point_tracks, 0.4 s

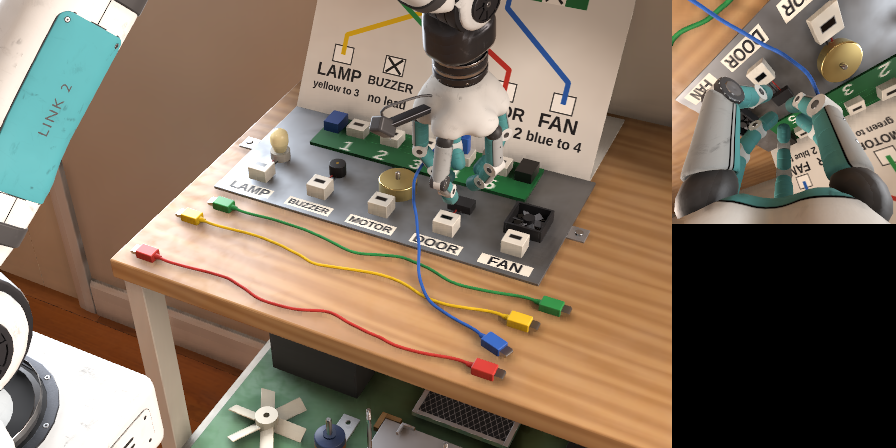R 149 -60 1200, 10 70 71, 46 -67 59, 39, tips 0 -35 147, 16 -5 147, 14 20 147, -14 19 147, -15 -5 147. Base. Camera 1583, -4 -78 -62
0: (459.6, 92.0, 1.115)
1: (451.6, 188.5, 1.183)
2: (471.0, 156.4, 1.218)
3: (0.000, -0.035, 0.147)
4: (0.016, -0.005, 0.147)
5: (0.014, 0.020, 0.147)
6: (-0.014, 0.019, 0.147)
7: (-0.015, -0.005, 0.147)
base: (0.000, 0.000, 0.000)

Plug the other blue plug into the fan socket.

0: (456.7, 83.7, 1.099)
1: (452.7, 178.1, 1.173)
2: (471.6, 143.5, 1.205)
3: (0.000, -0.033, 0.146)
5: (0.014, 0.019, 0.147)
6: (-0.015, 0.020, 0.147)
